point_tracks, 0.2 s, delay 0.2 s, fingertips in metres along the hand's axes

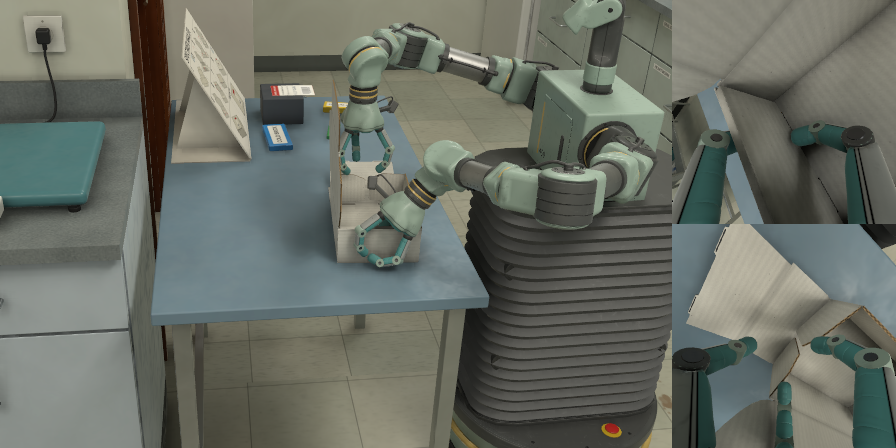R 54 -130 1842, -2 89 46, 20 46 -87, 67, tips 0 -42 144, 36 21 143, -35 21 144. L 57 63 1642, -63 73 26, 3 -32 95, 14, tips 0 17 132, 9 -11 132, -10 -10 131. Base. Camera 867, 3 -87 -49
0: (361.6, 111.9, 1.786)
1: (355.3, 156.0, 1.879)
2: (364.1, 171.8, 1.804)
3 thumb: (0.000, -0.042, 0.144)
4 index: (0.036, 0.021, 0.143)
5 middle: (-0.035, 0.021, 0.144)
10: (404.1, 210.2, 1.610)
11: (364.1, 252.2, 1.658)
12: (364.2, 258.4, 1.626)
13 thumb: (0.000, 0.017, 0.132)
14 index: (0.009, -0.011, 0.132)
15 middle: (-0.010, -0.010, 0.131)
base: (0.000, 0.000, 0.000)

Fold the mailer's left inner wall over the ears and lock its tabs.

0: (376.3, 94.6, 1.826)
1: (364.4, 143.2, 1.900)
2: (382.8, 151.9, 1.843)
3 thumb: (0.000, -0.035, 0.136)
4 index: (0.030, 0.018, 0.135)
5 middle: (-0.030, 0.017, 0.135)
10: (395.9, 172.9, 1.563)
11: (366.0, 216.0, 1.644)
12: (370.0, 234.7, 1.579)
13 thumb: (0.000, 0.034, 0.135)
14 index: (0.032, -0.017, 0.135)
15 middle: (-0.030, -0.017, 0.134)
